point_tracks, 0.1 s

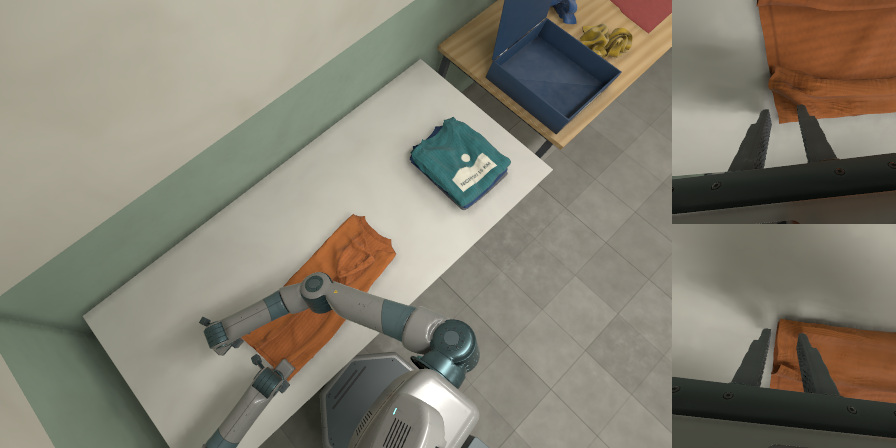R -342 411 1538, 8 27 96, 65 -75 16, 37. L -181 539 1491, 8 27 96, 65 -74 16, 37. Base. Camera 2425, -1 -35 -94
0: (231.2, 334.9, 1.423)
1: (236.2, 341.7, 1.534)
2: (246.8, 329.3, 1.543)
10: (276.6, 378.0, 1.376)
11: (289.2, 368.7, 1.496)
12: (278.4, 381.6, 1.487)
base: (0.000, 0.000, 0.000)

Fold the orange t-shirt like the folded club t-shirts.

0: (233.0, 335.7, 1.442)
1: (237.8, 342.3, 1.552)
2: (248.4, 330.1, 1.561)
10: (277.6, 377.7, 1.395)
11: (290.0, 368.4, 1.515)
12: (279.3, 381.3, 1.506)
